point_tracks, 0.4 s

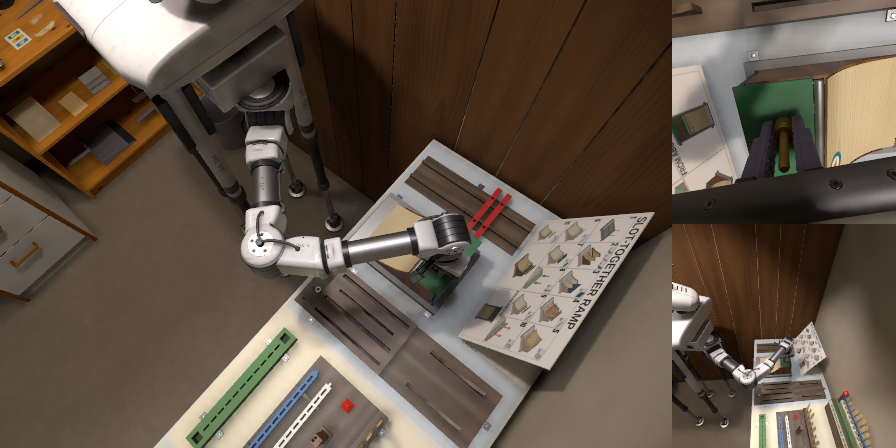R 239 108 1003, 9 40 91, -82 -49 29, 18. Base. Camera 1106, -9 -40 -91
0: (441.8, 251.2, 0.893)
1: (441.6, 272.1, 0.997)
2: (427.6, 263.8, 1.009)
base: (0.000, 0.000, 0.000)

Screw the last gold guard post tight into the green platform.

0: (441.7, 250.7, 0.893)
1: (435.4, 273.9, 0.996)
2: (433.5, 261.0, 1.009)
